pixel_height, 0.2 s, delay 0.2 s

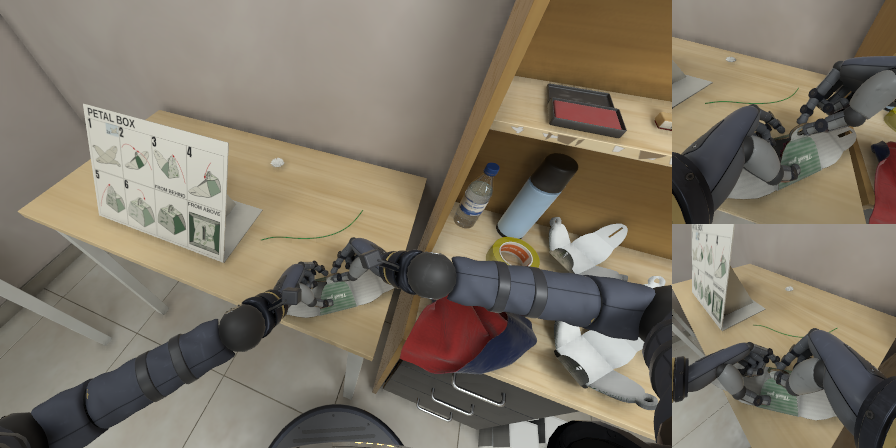R 1 553 302, -61 79 -10, -15 0 99, 0, tips 15 38 124, 17 54 125, 6 43 69, -10 41 61, -21 40 56. L -23 606 297, 70 70 14, 16 4 -99, 37, tips 15 -11 124, 15 -82 125, 7 -43 74, -9 -40 66, -21 -39 60. Base. Head -3 52. Camera 652, 0 79 62, 100 0 0

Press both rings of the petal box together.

R336272099t502503499i500497499m500500500r500501499l500500499 L325285047500500500496t500495500i500505500m500500500r500500499l500500499 B500500500 E499500
